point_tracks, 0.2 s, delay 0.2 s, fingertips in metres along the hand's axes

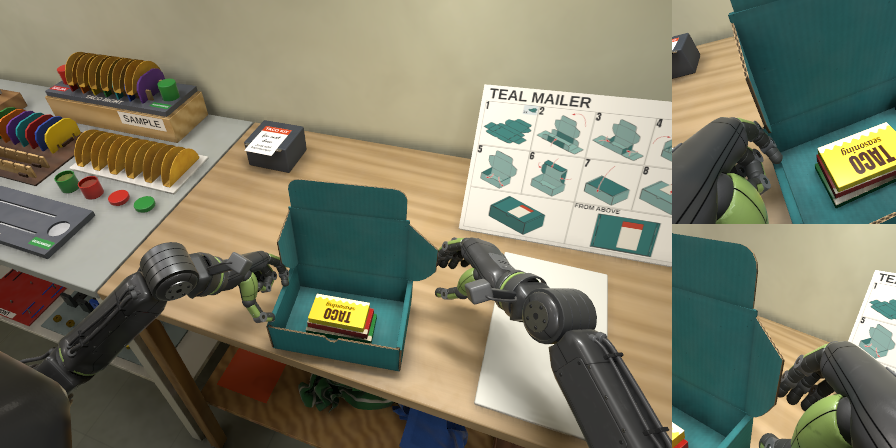R 172 85 773, -46 37 81, 4 -90 43, 36, tips 15 22 124, 21 72 125, 4 73 125, -13 73 122, -27 75 109. L -101 132 826, 47 71 52, -26 67 -69, 41, tips 17 -8 117, 16 -84 117, 6 -44 74, -10 -40 66, -21 -39 60. Base. Camera 1580, -7 -72 -69
0: (494.2, 252.0, 0.676)
1: (441.2, 291.7, 0.761)
2: (439.5, 259.3, 0.785)
3 thumb: (0.015, 0.022, 0.124)
4 index: (0.021, 0.072, 0.125)
5 middle: (0.004, 0.073, 0.125)
6 ring: (-0.013, 0.073, 0.122)
7 little: (-0.027, 0.075, 0.109)
10: (237.6, 251.7, 0.763)
11: (270.9, 312.6, 0.805)
12: (282.9, 285.2, 0.847)
13 thumb: (0.017, -0.008, 0.117)
14 index: (0.016, -0.084, 0.117)
15 middle: (0.006, -0.044, 0.074)
16 ring: (-0.010, -0.040, 0.066)
17 little: (-0.021, -0.039, 0.060)
base: (0.000, 0.000, 0.000)

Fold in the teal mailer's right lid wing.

0: (481.6, 268.1, 0.660)
1: (434.0, 298.2, 0.759)
2: (434.9, 264.1, 0.777)
3 thumb: (0.015, 0.021, 0.124)
4 index: (0.022, 0.072, 0.125)
10: (239.7, 256.1, 0.770)
11: (271.3, 317.3, 0.811)
12: (283.6, 289.4, 0.855)
13 thumb: (0.012, -0.008, 0.117)
14 index: (0.014, -0.087, 0.118)
15 middle: (0.006, -0.044, 0.075)
16 ring: (-0.010, -0.040, 0.067)
